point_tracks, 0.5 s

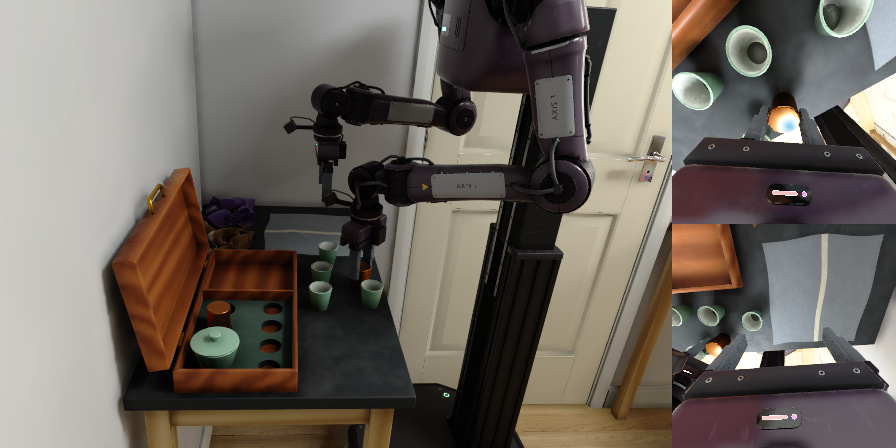R -27 -88 1235, -6 91 41, -8 -42 90, 110. L 54 99 1120, -6 91 42, 57 -31 76, 42. Base. Camera 600, 6 -91 -41
0: (326.2, 138.0, 1.185)
1: (325.5, 196.6, 1.176)
2: (322.0, 177.5, 1.294)
10: (364.3, 218.5, 1.070)
11: (367.1, 263.1, 1.143)
12: (352.0, 273.8, 1.097)
base: (0.000, 0.000, 0.000)

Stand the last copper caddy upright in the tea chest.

0: (326.2, 138.0, 1.185)
1: (325.4, 196.6, 1.176)
2: (321.9, 177.5, 1.294)
10: (364.6, 210.3, 1.062)
11: (366.9, 256.2, 1.134)
12: (352.9, 265.8, 1.091)
